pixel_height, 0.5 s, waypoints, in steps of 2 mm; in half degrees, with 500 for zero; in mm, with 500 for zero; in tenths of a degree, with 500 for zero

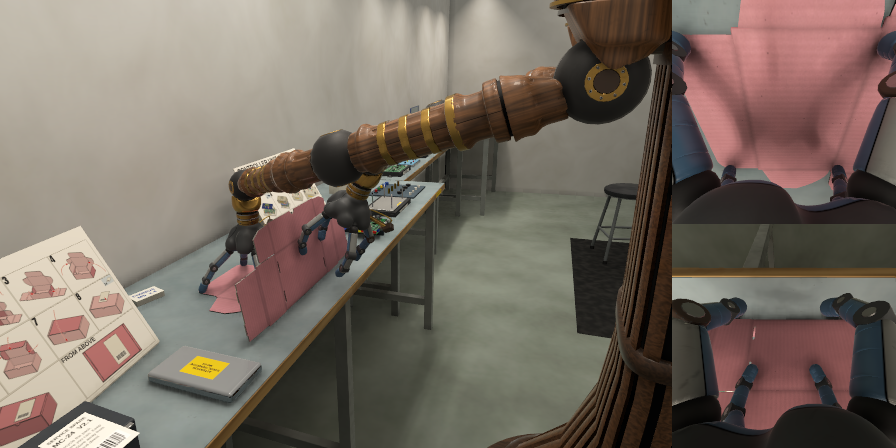R -33 461 1198, -40 90 17, -87 -30 -40, 137, tips 0 -80 179, 78 0 179, 1 76 179, -77 -1 179. L -251 562 1237, 0 100 0, 93 1 37, 195, tips 0 137 159, 138 -1 161, 0 -139 161, -139 0 161. Base. Camera 1362, -1 31 95, 100 4 0

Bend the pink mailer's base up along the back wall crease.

R321255442497500495485t500508500i491500500m499492500r508501500 L254287394500500499500t500499501i497500502m502502501r506501503 B501500500
